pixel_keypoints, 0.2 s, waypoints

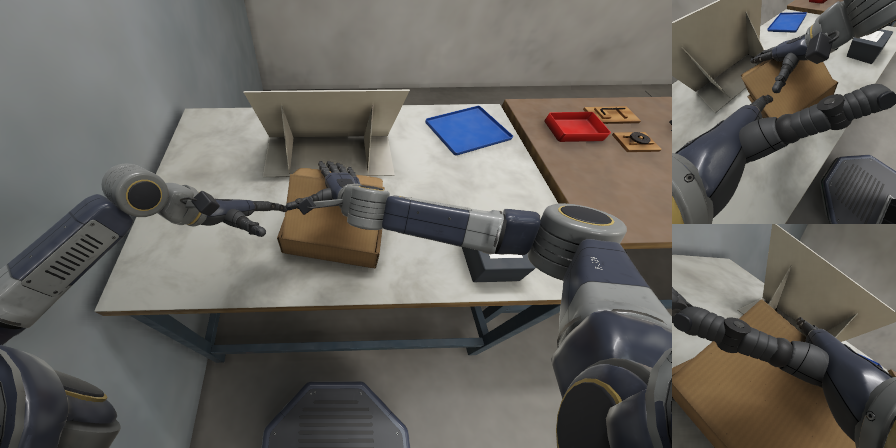R -16 -50 731, -19 39 90, -15 -92 37, 96, tips 123 3 33, 27 147 93, 4 153 102, -18 145 98, -42 124 84. L -161 43 597, 29 78 55, -47 62 -63, 96, tips 122 -2 32, 27 -143 97, 4 -153 102, -17 -145 97, -40 -123 85. Base. Head 0 55. Camera 1460, 0 -57 -82

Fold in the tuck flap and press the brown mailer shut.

R504427521497499510490440517t499497499i500498502m500500500r500500500l504504495 L392457499402559503437506496t500501499i500500499m500499499r499497495l500500500 E500500
